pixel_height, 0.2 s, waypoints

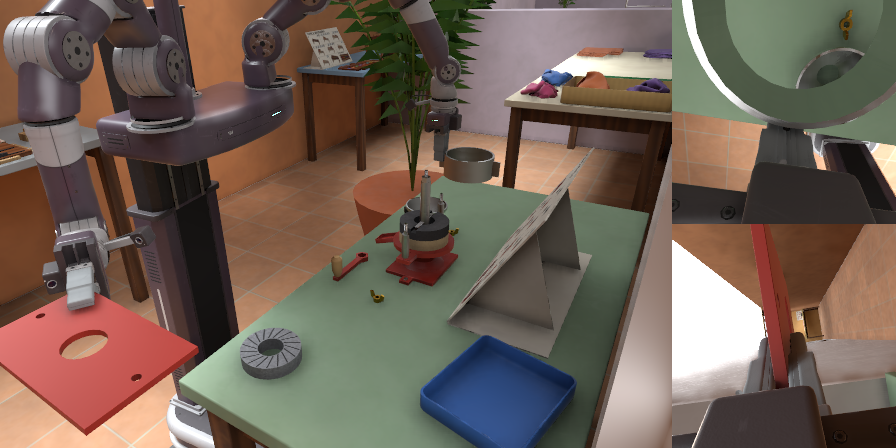R -321 343 490, 42 0 -91, -1 100 -1, 12. L 261 438 1267, -1 100 0, -57 -1 -82, 3. Base. Camera 622, -2 44 90, 100 4 0

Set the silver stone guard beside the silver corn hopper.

R082305281498500499488 L442168137500500498497 B500500500
